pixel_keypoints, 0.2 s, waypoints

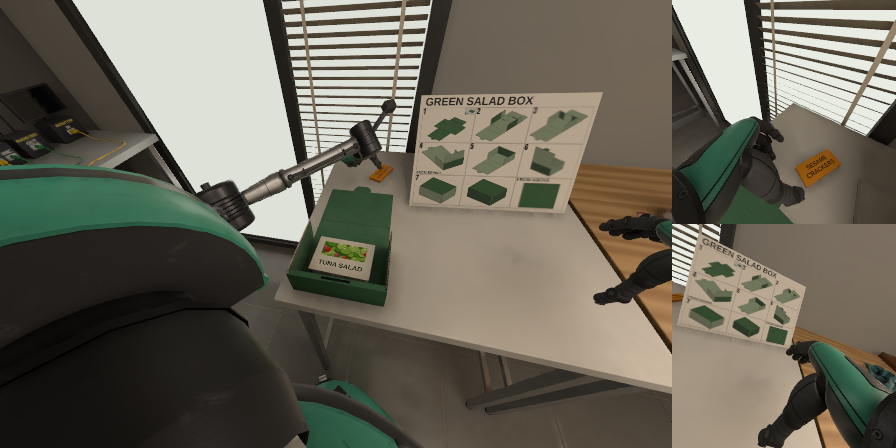R 426 59 353, 0 40 92, 51 -79 34, 96, tips 15 -18 119, 21 112 121, 4 113 122, -12 113 119, -28 110 98. L 100 -201 708, 49 25 83, 66 51 -55, 51, tips 15 -1 124, 15 -92 126, 6 -44 74, -10 -41 66, -22 -39 60. Base. Head 41 42. Camera 1334, -6 -69 -72

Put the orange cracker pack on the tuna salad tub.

R875514501t500500500i500501499m500500500r500500500l500500500 L522374549545411541529399540t500500500i500500500m500500500r500500500l500500500 B500500500
